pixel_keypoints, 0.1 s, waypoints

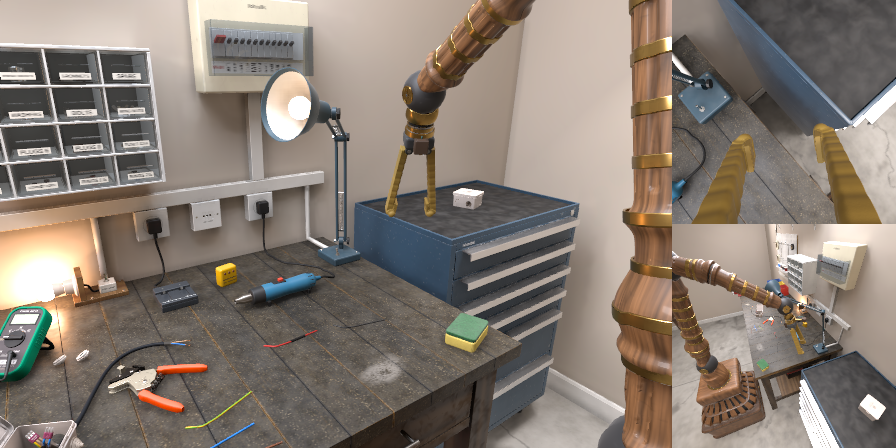R 200 -42 1169, 1 80 61, 100 -1 0, 80. Camera 1401, 0 -95 -32

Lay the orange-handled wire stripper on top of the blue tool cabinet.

R561428413534493405572489426
